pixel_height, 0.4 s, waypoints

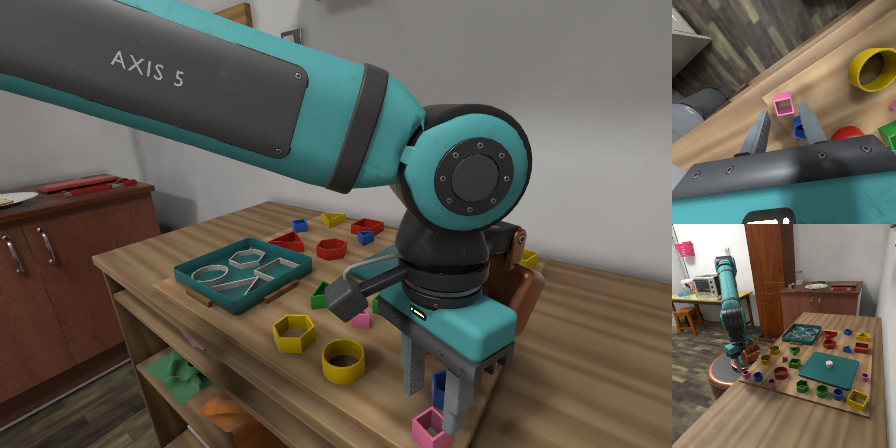R 80 268 239, 0 100 0, -51 0 86, 40. Base. Camera 340, -2 34 94, 100 5 0

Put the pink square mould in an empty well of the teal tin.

R430421039
